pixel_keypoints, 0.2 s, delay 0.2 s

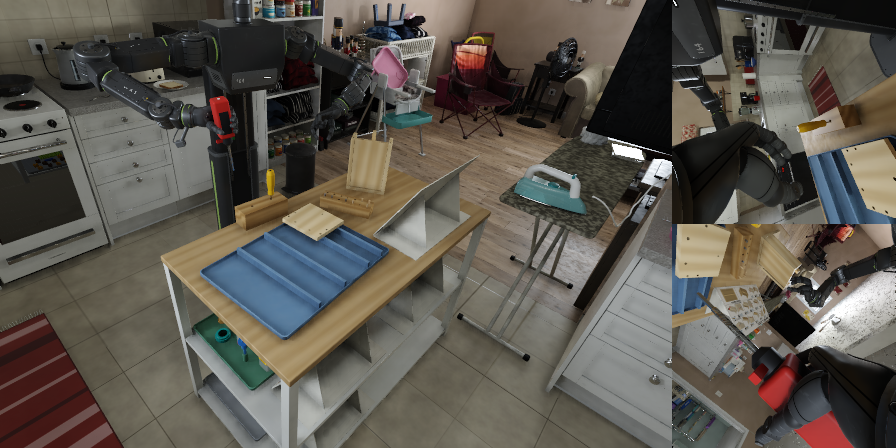R -286 -264 1063, 76 42 -49, 64 -40 65, 30, tips 12 -1 106, 22 45 100, 4 38 100, -12 39 99, -24 48 90. L -48 -317 1398, -9 97 -22, 100 9 -1, 29, tips 13 -19 105, 19 -61 105, 6 -60 105, -9 -34 56, -18 -33 50. Base. Camera 1646, 7 -82 -57

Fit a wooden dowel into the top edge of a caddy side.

R371337500391359505402354496t497524502i494486493m501494495r503492495l504493497 L493349487504395506496396496t500492499i500505500m500504500r500500500l500500500 B500500500
